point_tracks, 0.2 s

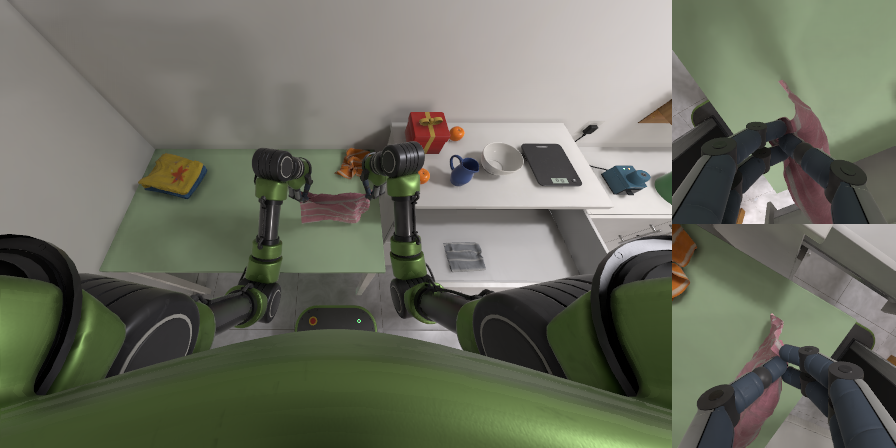R 111 -104 740, 0 43 90, 55 75 -36, 0, tips 0 -6 145, 12 4 147, -12 4 147. L -109 -96 759, 0 44 90, 55 -75 36, 0, tips 0 4 145, 12 -6 147, -12 -1 146. Base. Head 0 64. Camera 1683, 0 -43 -90
0: (374.6, 167.7, 0.632)
1: (366.9, 189.4, 0.743)
2: (370.6, 193.7, 0.736)
3: (0.000, -0.006, 0.145)
4: (0.012, 0.004, 0.147)
5: (-0.012, 0.004, 0.147)
10: (297.5, 172.0, 0.651)
11: (304.6, 192.6, 0.763)
12: (301.0, 196.7, 0.755)
13: (0.000, 0.004, 0.145)
14: (0.012, -0.006, 0.147)
15: (-0.012, -0.001, 0.146)
base: (0.000, 0.000, 0.000)
head: (0.002, 1.121)

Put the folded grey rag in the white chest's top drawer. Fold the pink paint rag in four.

0: (374.6, 167.4, 0.633)
1: (366.8, 188.9, 0.745)
2: (370.5, 193.1, 0.738)
3: (0.000, 0.013, 0.135)
4: (0.012, -0.010, 0.140)
5: (-0.012, -0.010, 0.139)
10: (297.6, 172.2, 0.653)
11: (304.6, 192.5, 0.765)
12: (301.1, 196.6, 0.758)
13: (0.000, -0.016, 0.134)
14: (0.012, 0.010, 0.139)
15: (-0.012, 0.011, 0.139)
